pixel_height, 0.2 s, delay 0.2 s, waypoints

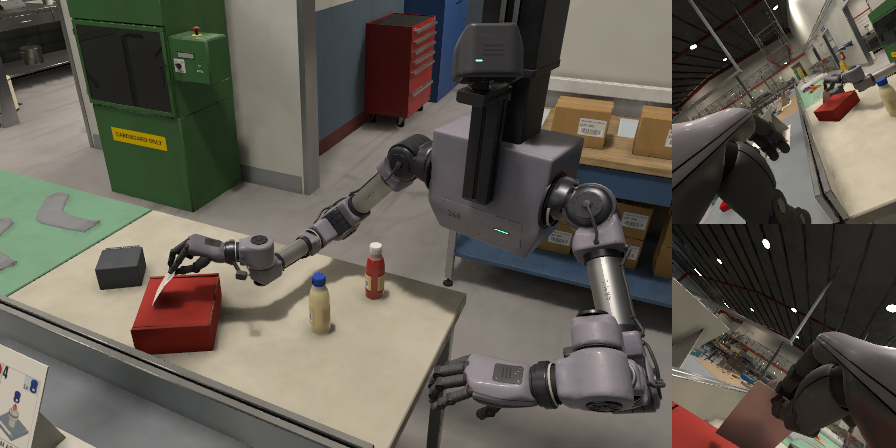R -418 788 1182, -80 59 -9, -58 -81 -5, 0, tips 15 40 123, 21 49 125, 5 49 124, -12 43 55, -28 41 51. L 193 680 643, -39 89 24, 85 44 -30, 66, tips 15 -6 124, 24 -87 126, 5 -87 125, -14 -87 122, -36 -87 109. Base. Camera 966, 0 49 87, 100 1 0

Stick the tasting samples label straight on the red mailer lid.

R175273164502502499500t504525489i498480490m500486491r500499501l500500500 L460398287500500500499t500499500i500500500m500501500r500501500l500499500 B500500500
